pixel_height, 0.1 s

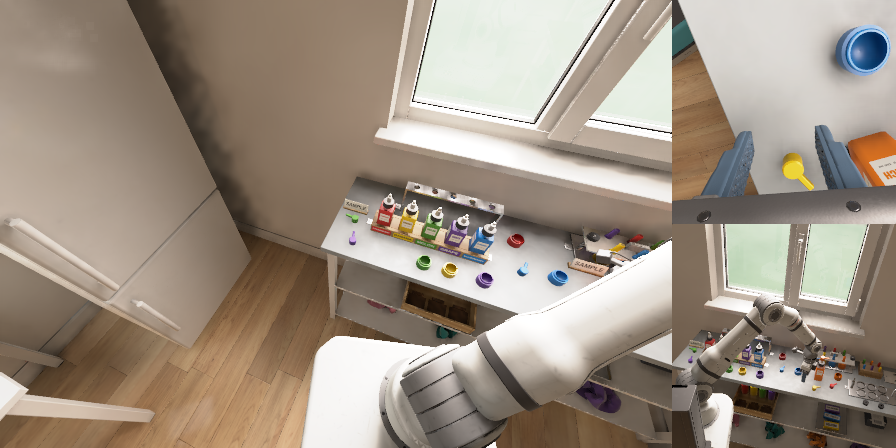R 683 676 270, -3 100 1, 55 0 84, 50. Base. Camera 750, 0 79 62, 100 0 0

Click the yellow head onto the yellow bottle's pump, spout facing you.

R610313054499483498500 B500500500
